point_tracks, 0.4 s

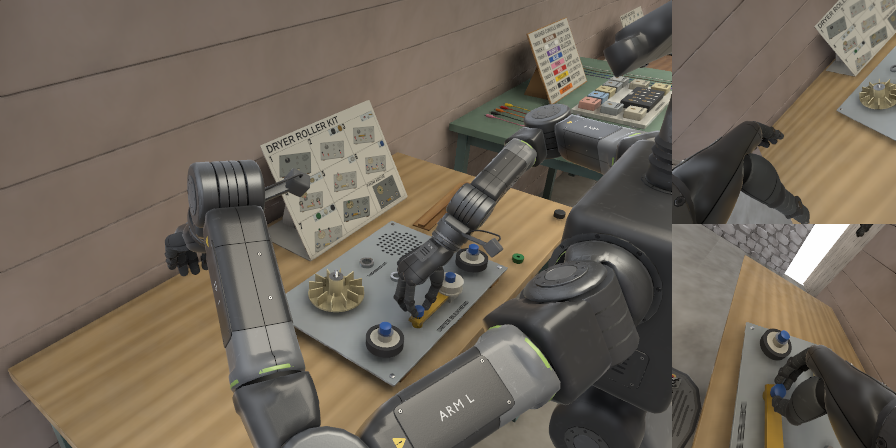R 163 163 1075, 0 86 51, -92 20 -33, 14, tips 15 31 124, 24 60 125, 6 60 125, -10 43 56, -22 42 51. L -164 84 762, 1 85 53, 58 42 -70, 96, tips 15 12 123, 21 -106 124, 4 -106 125, -13 -107 122, -28 -104 102. Base. Camera 774, -1 -85 -52
0: (422.5, 255.4, 1.014)
1: (425.3, 303.6, 1.081)
2: (410.1, 308.0, 1.070)
3: (0.015, 0.031, 0.124)
4: (0.024, 0.060, 0.125)
5: (0.006, 0.060, 0.125)
6: (-0.010, 0.043, 0.056)
7: (-0.022, 0.042, 0.051)
10: (206.3, 208.8, 0.699)
11: (236.7, 304.9, 0.721)
12: (201.0, 263.3, 0.802)
13: (0.015, 0.012, 0.123)
14: (0.021, -0.106, 0.124)
15: (0.004, -0.106, 0.125)
16: (-0.013, -0.107, 0.122)
17: (-0.028, -0.104, 0.102)
base: (0.000, 0.000, 0.000)

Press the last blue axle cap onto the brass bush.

0: (422.0, 258.6, 1.018)
1: (421.6, 307.4, 1.083)
2: (412.8, 309.9, 1.076)
3: (0.016, 0.046, 0.120)
4: (0.022, 0.052, 0.123)
5: (0.006, 0.054, 0.122)
7: (-0.021, 0.041, 0.052)
10: (206.3, 208.8, 0.699)
11: (236.7, 304.8, 0.722)
12: (201.0, 263.3, 0.802)
